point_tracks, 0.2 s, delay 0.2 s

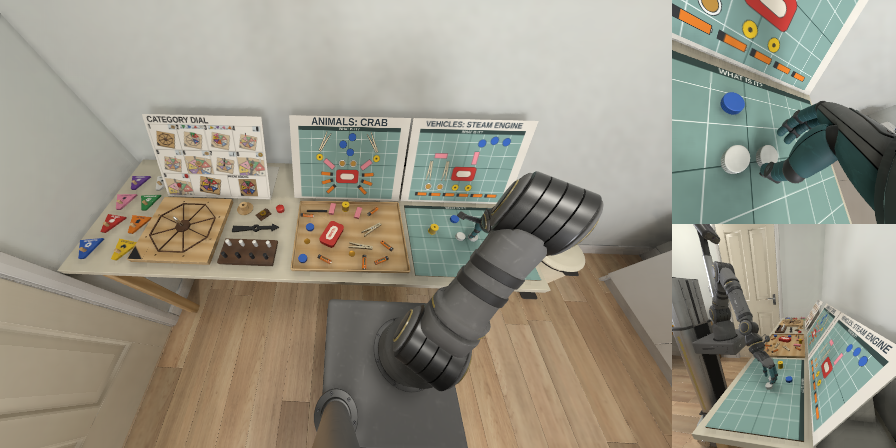R 480 24 769, 0 56 83, 70 -59 40, 40, tips 13 13 105, 18 65 105, 3 65 105. Base. Camera 701, 0 -56 -83
0: (495.6, 208.6, 0.669)
1: (470.8, 235.3, 0.757)
2: (478.7, 224.8, 0.781)
3: (0.013, 0.013, 0.105)
4: (0.018, 0.065, 0.105)
5: (0.003, 0.065, 0.105)
base: (0.000, 0.000, 0.000)

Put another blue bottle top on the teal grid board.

0: (472.3, 198.9, 0.641)
1: (451.3, 228.7, 0.727)
2: (456.1, 216.1, 0.755)
3: (0.013, 0.014, 0.105)
4: (0.017, 0.065, 0.105)
